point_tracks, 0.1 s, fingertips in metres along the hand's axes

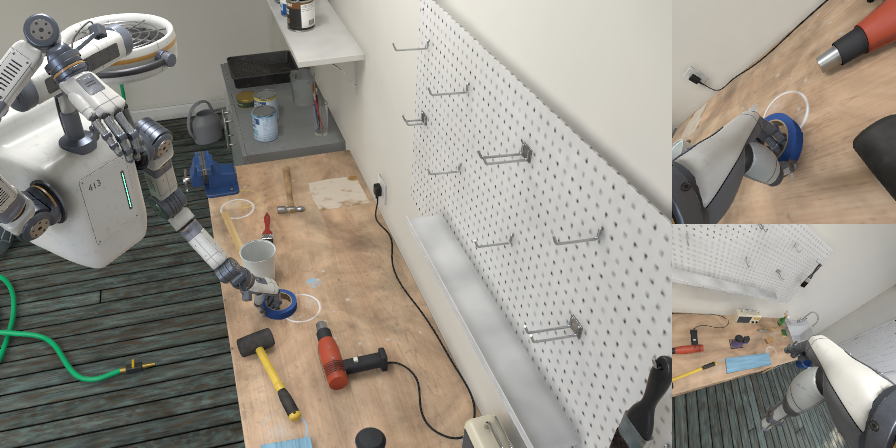R -406 -150 1252, 3 80 60, 85 30 -43, 96, tips 15 -12 123, 21 106 124, 4 106 125, -13 107 122, -28 104 102. L -205 267 2088, 3 79 61, -90 28 -33, 12, tips 17 -30 124, 21 -62 125, 4 -53 125, -12 -53 122, -27 -57 110. Camera 1481, -3 -80 -60
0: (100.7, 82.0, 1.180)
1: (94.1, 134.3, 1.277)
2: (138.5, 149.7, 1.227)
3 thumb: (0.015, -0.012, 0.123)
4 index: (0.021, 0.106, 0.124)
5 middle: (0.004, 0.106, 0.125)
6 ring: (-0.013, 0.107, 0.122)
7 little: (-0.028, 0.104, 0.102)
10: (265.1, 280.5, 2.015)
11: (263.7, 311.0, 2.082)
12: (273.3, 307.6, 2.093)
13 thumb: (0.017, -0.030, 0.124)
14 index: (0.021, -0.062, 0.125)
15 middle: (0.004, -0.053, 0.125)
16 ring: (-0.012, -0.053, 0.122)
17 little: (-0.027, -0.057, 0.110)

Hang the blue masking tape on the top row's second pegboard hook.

0: (100.9, 82.0, 1.180)
1: (94.3, 134.3, 1.277)
2: (138.7, 149.7, 1.227)
10: (265.0, 280.7, 2.016)
11: (265.4, 310.6, 2.085)
12: (271.4, 308.5, 2.092)
13 thumb: (0.016, -0.066, 0.107)
14 index: (0.020, -0.042, 0.117)
15 middle: (0.004, -0.043, 0.120)
16 ring: (-0.011, -0.048, 0.120)
17 little: (-0.028, -0.054, 0.109)
